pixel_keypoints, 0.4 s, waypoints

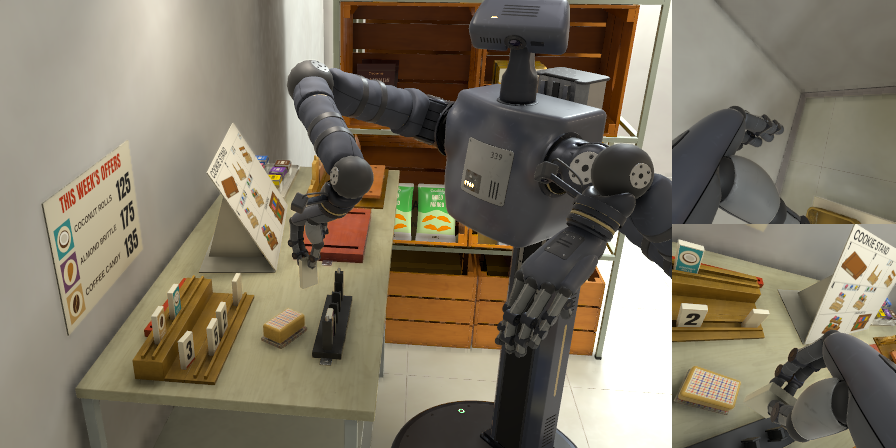R -54 69 1288, 0 91 41, -66 -31 68, 7, tips 15 37 123, 24 59 125, 6 58 125, -10 43 56, -22 42 51. L 263 132 881, 0 91 41, 83 -23 50, 96, tips 15 12 123, 21 -106 124, 4 -106 125, -13 -107 122, -28 -104 102. Camera 752, 0 -91 -41

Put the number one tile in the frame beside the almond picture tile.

R494465491497555492493549491t501511496i499495498m500494497r500500500l501499501 L710526500727629500667669500
